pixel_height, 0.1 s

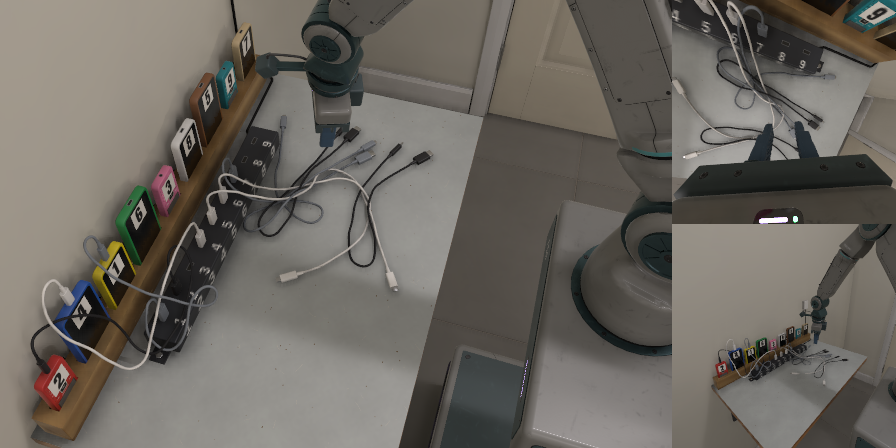R -20 768 728, -8 98 17, -9 -18 98, 30. Base. Camera 891, 0 81 58, 100 1 0

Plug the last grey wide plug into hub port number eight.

R332124123502494485500 B500500500
